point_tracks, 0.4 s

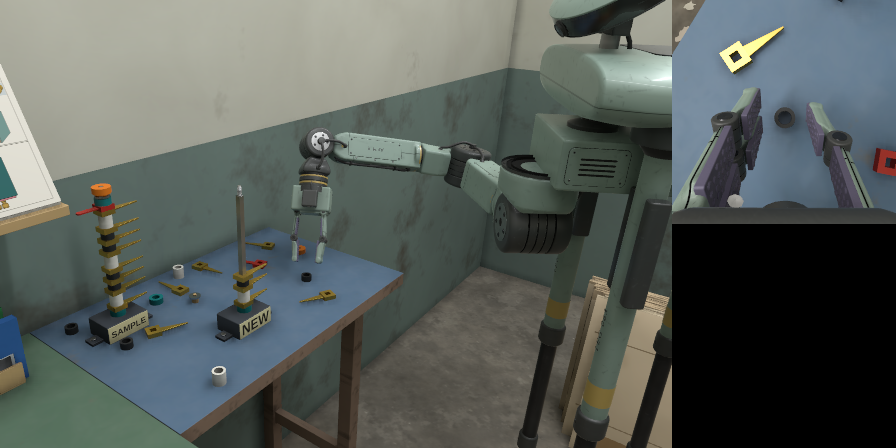R -63 66 1250, -8 99 -11, -99 -7 9, 39. Base. Camera 608, 3 -92 -39
0: (311.0, 199.1, 1.263)
1: (319.7, 254.2, 1.247)
2: (293.1, 252.2, 1.253)
base: (0.000, 0.000, 0.000)

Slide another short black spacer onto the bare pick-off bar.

0: (310.1, 208.9, 1.271)
1: (318.7, 263.8, 1.255)
2: (292.3, 261.7, 1.261)
